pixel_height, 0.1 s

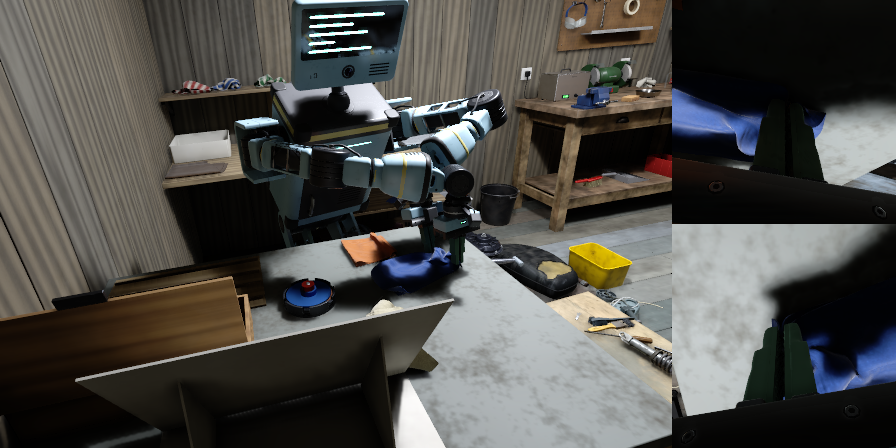R 279 531 897, 5 99 -9, -90 0 -44, 4. L 225 537 972, 15 93 -33, 90 1 43, 2. Base. Camera 558, -3 42 91, 100 7 0

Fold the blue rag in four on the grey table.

R457260018500500500502 L429249016500500500499 B500500500
